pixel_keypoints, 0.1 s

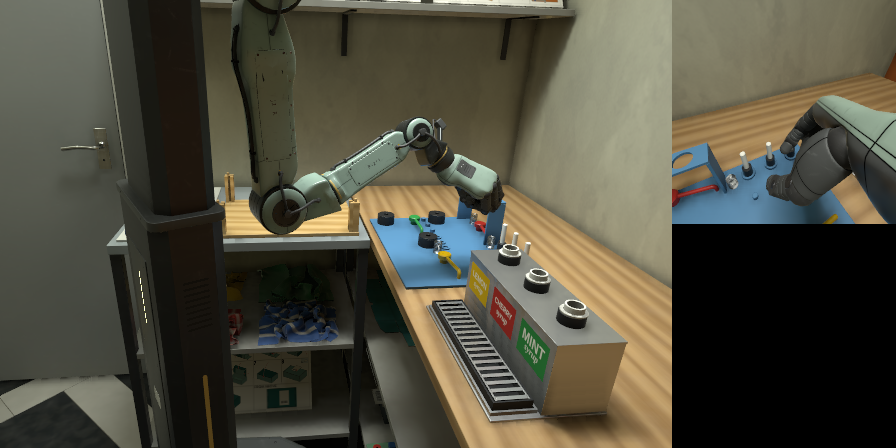R 355 -48 1137, 32 60 73, 81 23 -54, 21, tips 19 28 149, 20 84 150, 8 52 90, -13 48 80. Base. Camera 533, 3 -93 -37

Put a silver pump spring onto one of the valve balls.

R628420547628461546645467541t500500500i500500500m500500500r500500500 B500500500
